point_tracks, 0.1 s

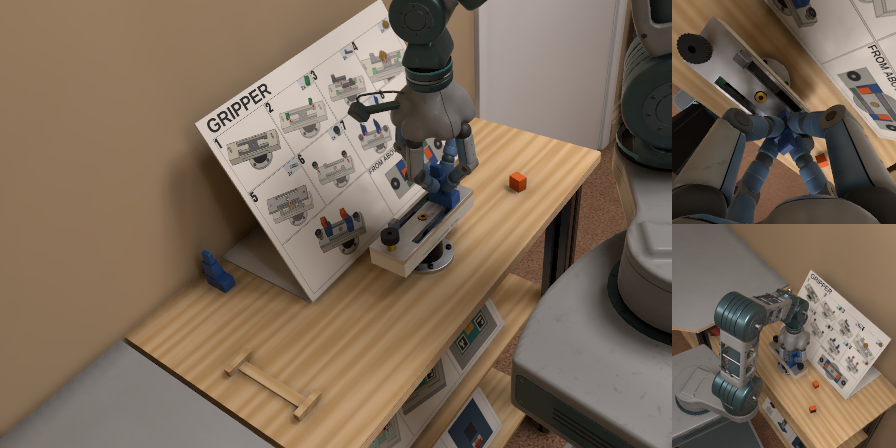R 145 -67 991, 16 73 66, 61 -60 52, 9, tips 0 -13 156, 19 0 157, 0 16 156, -16 0 157. Base. Camera 722, -14 -76 -64
0: (430.8, 105.6, 0.911)
1: (430.9, 182.3, 0.983)
2: (441.9, 170.6, 0.998)
3: (0.000, -0.013, 0.156)
4: (0.019, 0.000, 0.157)
5: (0.000, 0.016, 0.156)
6: (-0.016, 0.000, 0.157)
base: (0.000, 0.000, 0.000)

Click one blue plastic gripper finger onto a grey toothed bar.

0: (431.2, 102.4, 0.908)
1: (432.9, 177.7, 0.983)
2: (440.4, 169.7, 0.993)
3: (0.000, 0.005, 0.145)
4: (-0.011, 0.000, 0.138)
5: (0.000, -0.010, 0.139)
6: (0.014, 0.000, 0.138)
